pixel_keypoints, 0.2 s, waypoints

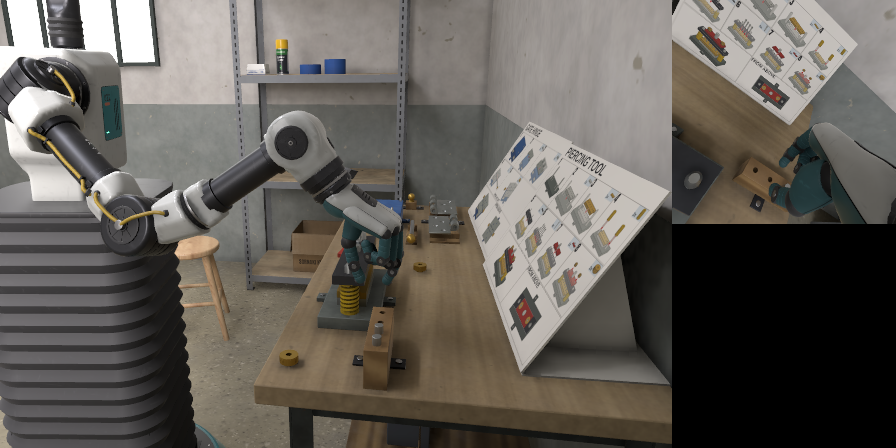R 55 74 756, 1 96 29, 99 4 -16, 12, tips 15 27 124, 15 66 126, 7 43 74, -10 40 66, -21 39 59. Base. Camera 411, -1 -96 -28

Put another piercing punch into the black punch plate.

R542480455531605455551607456t500500500i500500500m500500500r500500500l500500500 B500500500
